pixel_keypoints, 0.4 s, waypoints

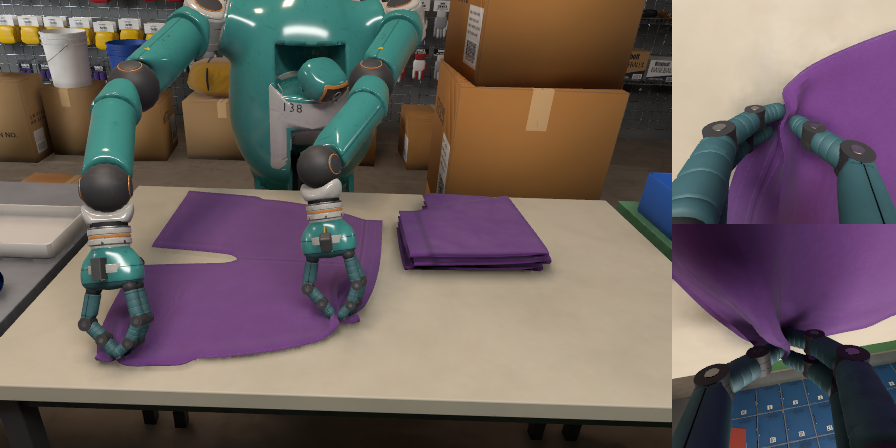R -317 180 755, 9 100 -4, 99 -9 -7, 0, tips 0 -8 142, 12 6 144, -12 5 144. L 2 139 855, 13 99 4, -99 12 9, 9, tips 0 13 146, 12 -7 147, -12 -18 147. Base. Camera 533, 3 -89 -46

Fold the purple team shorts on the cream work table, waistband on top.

R277561500t500523486i500481491m500483491 L491520502494628502506626503t500486494i500513495m500509497 B500500500
